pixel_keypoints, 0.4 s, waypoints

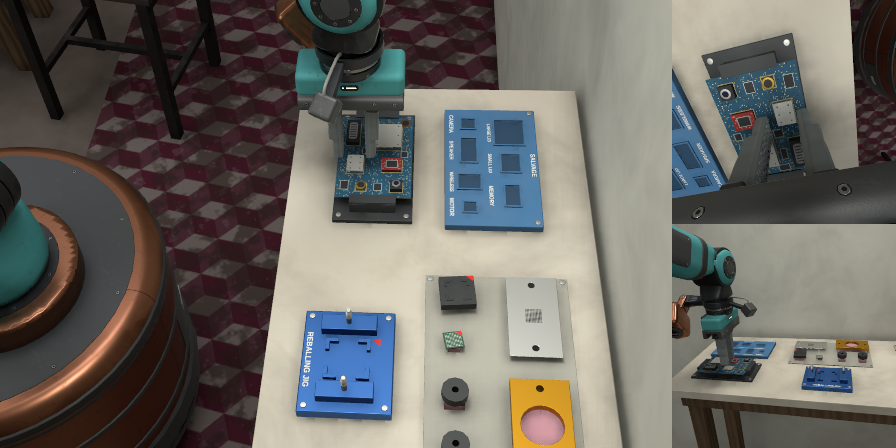R 21 -90 1035, 5 64 77, -100 -2 9, 25. Camera 799, -5 -64 -77

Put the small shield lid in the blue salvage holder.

R514281518537400516499399516
